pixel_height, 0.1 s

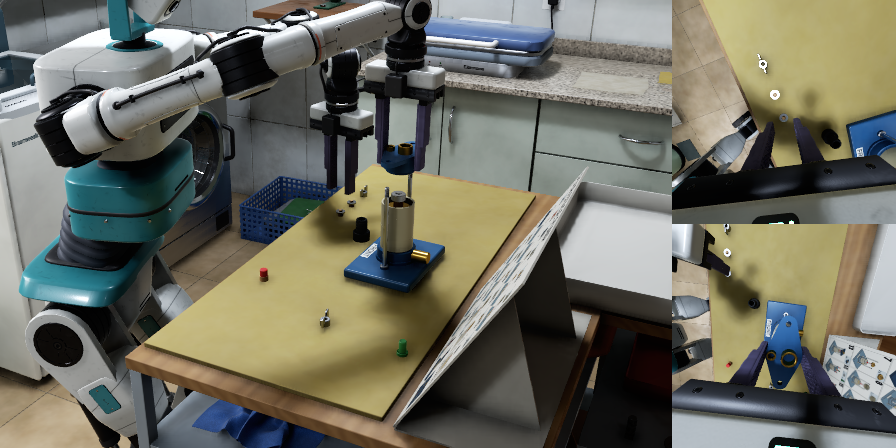R 117 491 1323, 0 100 0, 88 0 -48, 60. L 14 634 1549, 0 100 0, 79 0 -61, 36. Base. Camera 713, 0 42 91, 100 -1 0

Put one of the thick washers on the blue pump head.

R399163214500500500490 L340187072 B500500500
